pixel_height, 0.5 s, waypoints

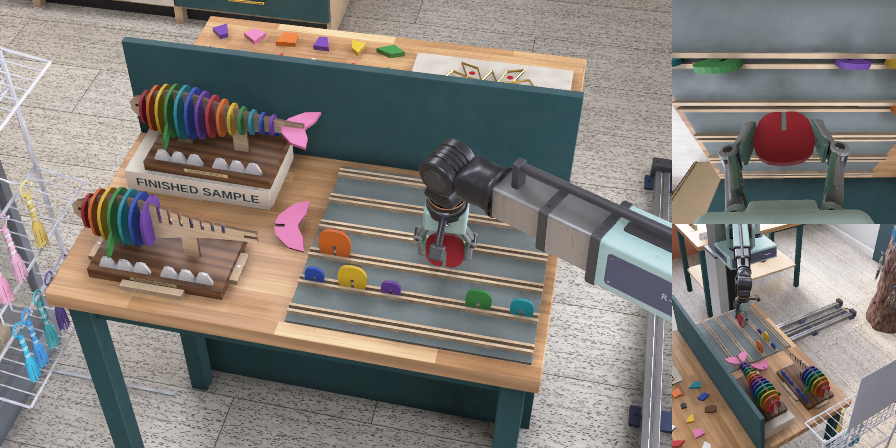R 144 1317 1259, 3 99 15, -98 0 20, 68. Base. Camera 1384, -3 70 71, 100 4 0

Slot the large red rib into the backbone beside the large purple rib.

R341219125501434500490 B500500500
